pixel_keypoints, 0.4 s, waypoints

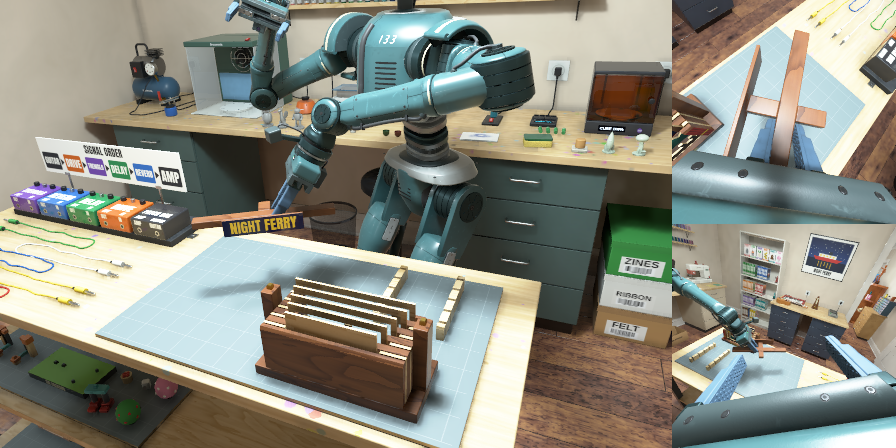R -190 -462 1142, -12 65 -75, -93 -33 -14, 110. L -113 -30 965, -51 80 33, -12 -44 89, 25. Base. Camera 1402, -6 -89 -46

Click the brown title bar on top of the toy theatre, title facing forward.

R430179500444219500391187500 L472396474444482430449487456 B500500500
